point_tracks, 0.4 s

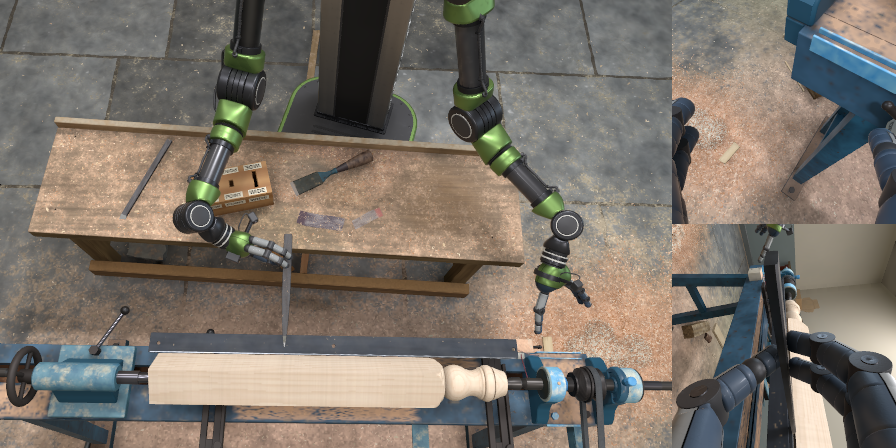R -122 88 1270, 94 34 -9, 5 -38 -92, 0, tips 0 -8 145, 12 8 145, -12 8 145. L 569 228 1348, 34 87 36, -87 44 -22, 126, tips 0 75 145, 12 -74 147, -12 -74 147. Base. Camera 1422, 5 -38 -92
0: (237.4, 242.7, 1.280)
1: (284.0, 261.4, 1.279)
2: (283.7, 258.7, 1.261)
3: (0.000, -0.008, 0.145)
4: (0.012, 0.008, 0.145)
5: (-0.012, 0.008, 0.145)
10: (550.9, 273.6, 1.305)
11: (537.5, 327.1, 1.332)
12: (582.6, 299.8, 1.364)
13: (0.000, 0.075, 0.145)
14: (0.012, -0.074, 0.147)
15: (-0.012, -0.074, 0.147)
base: (0.000, 0.000, 0.000)

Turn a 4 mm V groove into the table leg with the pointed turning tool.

3: (0.000, 0.014, 0.133)
4: (0.012, -0.014, 0.132)
5: (-0.012, -0.014, 0.132)
10: (553.3, 271.2, 1.292)
11: (539.7, 325.3, 1.319)
12: (585.2, 297.7, 1.351)
13: (0.000, 0.075, 0.146)
14: (0.012, -0.073, 0.147)
15: (-0.012, -0.073, 0.146)
